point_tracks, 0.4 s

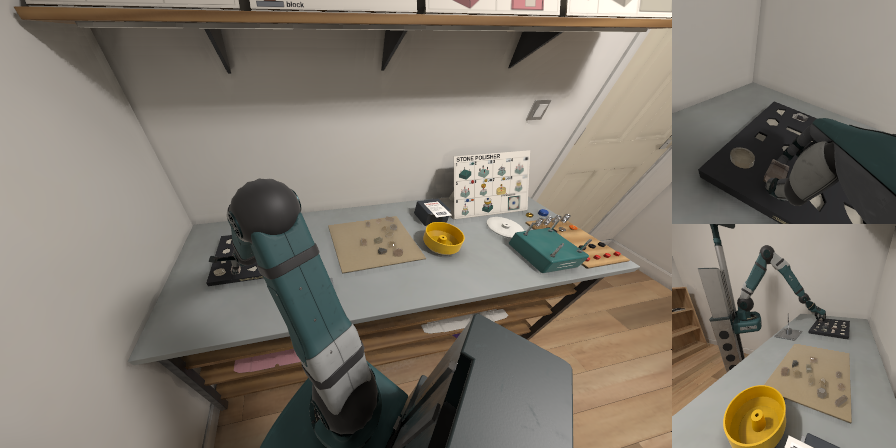R -370 161 827, -42 75 51, -17 -62 77, 12, tips 15 28 124, 15 65 125, 7 45 63. Base. Head -51 39. Camera 1443, 0 -78 -63
0: (241.4, 243.7, 0.765)
1: (234.0, 269.9, 0.814)
2: (235.4, 263.2, 0.839)
3: (0.015, 0.028, 0.124)
4: (0.015, 0.065, 0.125)
5: (0.007, 0.045, 0.063)
base: (0.000, 0.000, 0.000)
head: (-0.891, 0.680)

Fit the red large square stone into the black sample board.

0: (241.4, 244.1, 0.766)
1: (234.3, 268.9, 0.820)
2: (235.3, 264.8, 0.835)
3: (0.015, 0.035, 0.123)
4: (0.016, 0.057, 0.124)
head: (-0.890, 0.681)
